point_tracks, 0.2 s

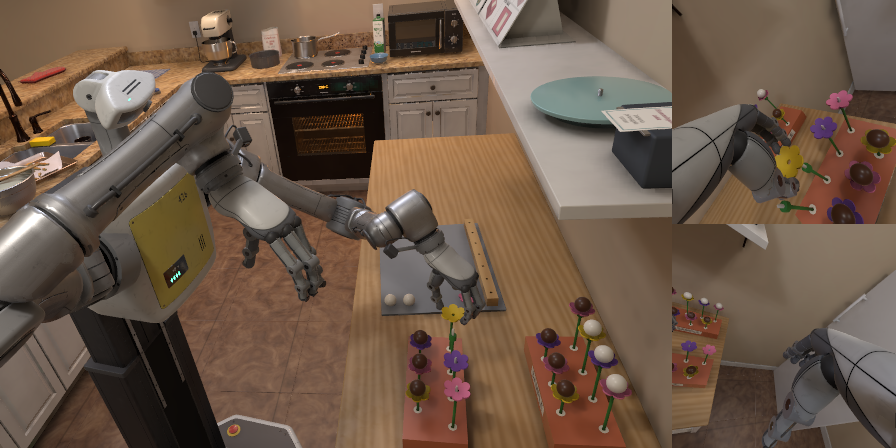R -77 65 721, 11 84 53, 80 24 -55, 104, tips 9 -10 133, 25 112 135, 7 113 135, -11 113 131. L 248 184 1068, 10 84 54, -78 -27 57, 45, tips 14 -20 134, 26 -82 135, 6 -80 135, -11 -45 63. Base. Camera 1776, -11 -84 -53
0: (266.0, 195.6, 0.658)
1: (250.5, 256.5, 0.755)
2: (314.7, 281.5, 0.687)
3: (0.009, -0.010, 0.133)
4: (0.025, 0.112, 0.135)
5: (0.007, 0.113, 0.135)
6: (-0.011, 0.113, 0.131)
10: (452.9, 264.7, 1.004)
11: (437.9, 303.7, 1.087)
12: (465.7, 315.0, 1.050)
13: (0.014, -0.020, 0.134)
14: (0.026, -0.082, 0.135)
15: (0.006, -0.080, 0.135)
16: (-0.011, -0.045, 0.063)
base: (0.000, 0.000, 0.000)

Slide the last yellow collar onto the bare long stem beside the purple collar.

0: (265.8, 195.4, 0.658)
1: (250.3, 256.3, 0.755)
2: (314.6, 281.2, 0.688)
10: (453.7, 266.6, 0.998)
11: (441.8, 307.2, 1.077)
12: (463.5, 316.0, 1.048)
13: (0.013, -0.026, 0.133)
14: (0.025, -0.078, 0.135)
15: (0.006, -0.078, 0.134)
